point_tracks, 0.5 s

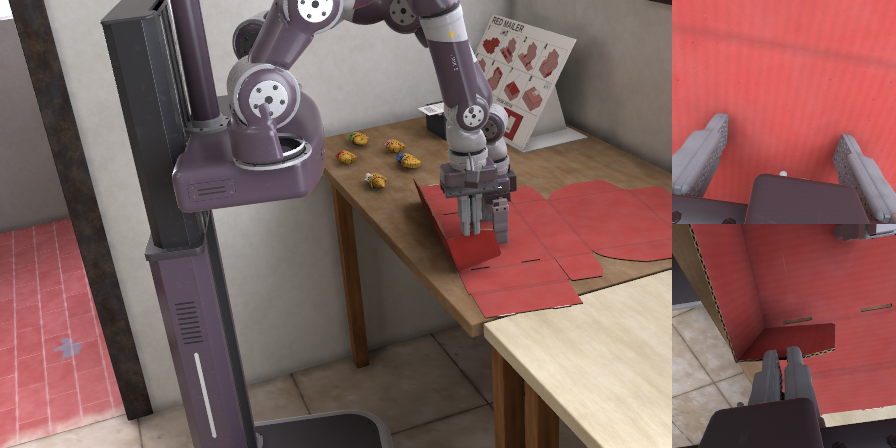R 247 4 1458, 10 89 43, 99 -14 6, 8. L 325 5 1629, 12 90 43, 8 42 -90, 94. Base. Camera 754, -11 -90 -43
0: (467.1, 164.9, 1.406)
1: (461.7, 226.2, 1.457)
2: (476.4, 224.1, 1.459)
10: (490.7, 171.5, 1.577)
11: (500.2, 237.4, 1.577)
12: (486.1, 213.9, 1.680)
base: (0.000, 0.000, 0.000)

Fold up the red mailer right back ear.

0: (515.0, 166.5, 1.376)
1: (507.0, 228.4, 1.430)
2: (523.3, 227.8, 1.425)
10: (489.7, 174.1, 1.580)
11: (499.0, 239.9, 1.580)
12: (485.0, 216.2, 1.683)
